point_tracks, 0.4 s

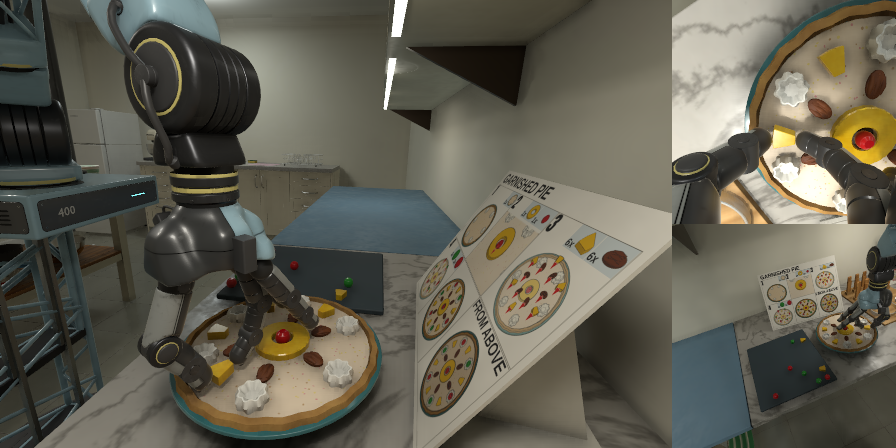R -129 147 338, -3 97 26, 62 -19 76, 23, tips 0 -24 177, 30 120 161, 0 22 179, -30 114 166. Camera 305, 3 -97 -25
0: (211.0, 254.2, 0.307)
1: (200.9, 365.9, 0.322)
2: (236.3, 345.6, 0.355)
3: (0.000, -0.024, 0.177)
4: (0.030, 0.120, 0.161)
5: (0.000, 0.022, 0.179)
6: (-0.030, 0.114, 0.166)

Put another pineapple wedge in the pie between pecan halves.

0: (243.8, 223.6, 0.342)
1: (229.7, 325.4, 0.357)
2: (266.6, 310.9, 0.389)
3: (0.000, -0.028, 0.177)
4: (0.030, 0.124, 0.159)
5: (0.000, 0.025, 0.178)
6: (-0.030, 0.121, 0.160)
